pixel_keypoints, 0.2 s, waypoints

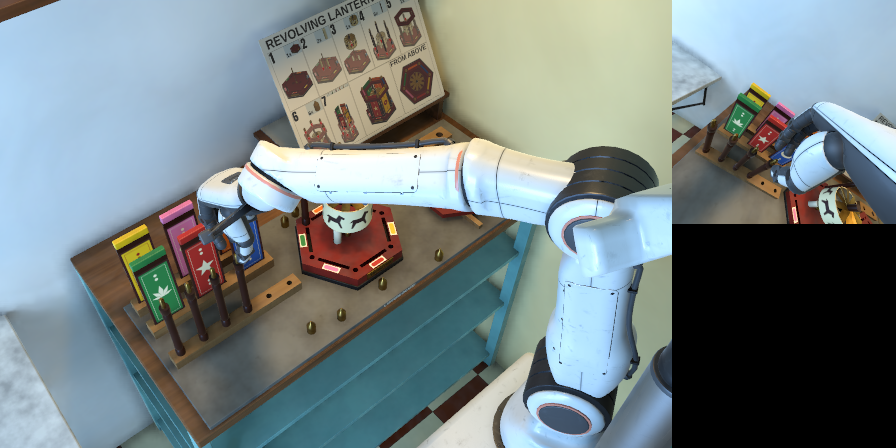R -176 37 1160, 2 65 76, -63 -58 52, 28, tips 21 42 177, 34 91 178, 9 91 178, -14 57 94, -30 55 84. Base. Camera 1129, -2 -66 -75

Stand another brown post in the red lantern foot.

R389467509409550507392524510t500500500i500500500m500500500r500500499l501499499 B500500500
